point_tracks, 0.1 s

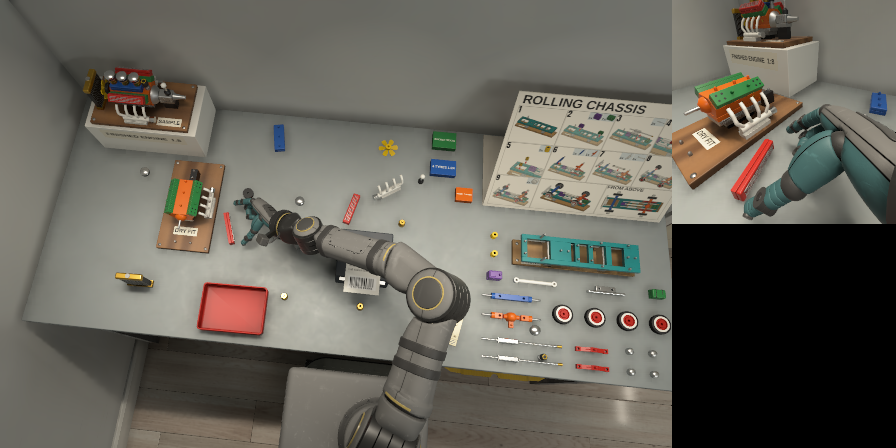R -222 -5 1178, -73 37 58, -24 -92 30, 60, tips 13 -10 103, 13 89 104, 5 37 63. Base. Camera 1153, 0 -31 -95
0: (273.6, 200.3, 1.109)
1: (242.8, 237.1, 1.166)
2: (236.5, 205.1, 1.190)
3: (0.013, -0.010, 0.103)
4: (0.013, 0.089, 0.104)
5: (0.005, 0.037, 0.063)
base: (0.000, 0.000, 0.000)

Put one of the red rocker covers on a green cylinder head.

0: (272.1, 201.1, 1.111)
1: (241.4, 237.8, 1.168)
2: (235.2, 205.8, 1.192)
